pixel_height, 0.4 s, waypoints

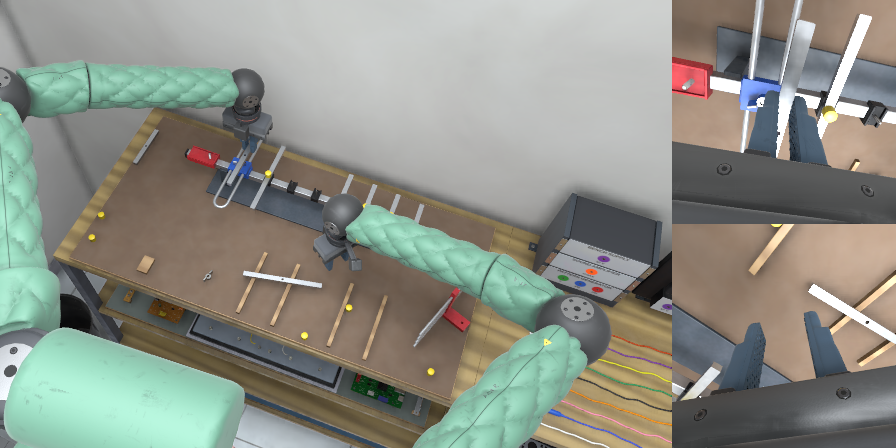R 92 1316 681, 0 100 1, -82 1 -57, 36. L -131 1276 977, 0 100 0, 94 0 -35, 11. Camera 1455, 6 86 51, 100 -7 0

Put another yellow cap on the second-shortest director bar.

R308321071500491500500 L307168161500499500489
